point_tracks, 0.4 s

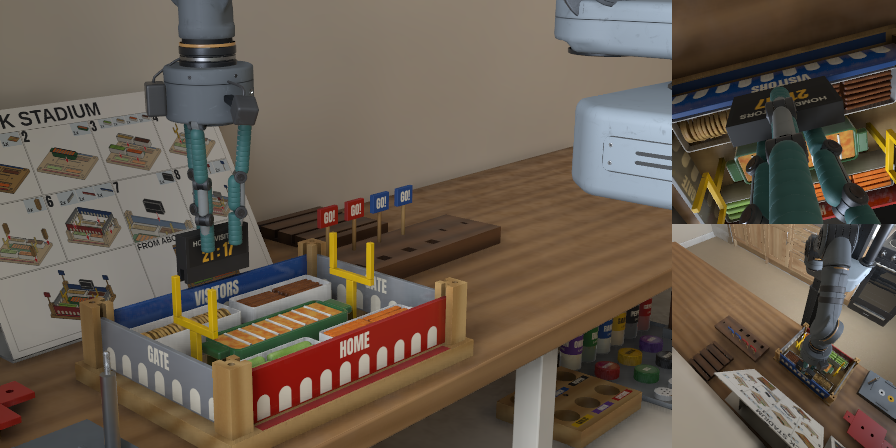R -141 12 1164, 1 96 27, 27 -26 93, 30. Base. Camera 456, 0 -96 -27
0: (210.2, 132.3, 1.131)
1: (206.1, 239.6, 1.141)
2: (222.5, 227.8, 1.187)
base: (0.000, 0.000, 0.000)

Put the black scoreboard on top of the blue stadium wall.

0: (209.7, 138.8, 1.133)
1: (206.4, 245.2, 1.145)
2: (221.2, 234.3, 1.187)
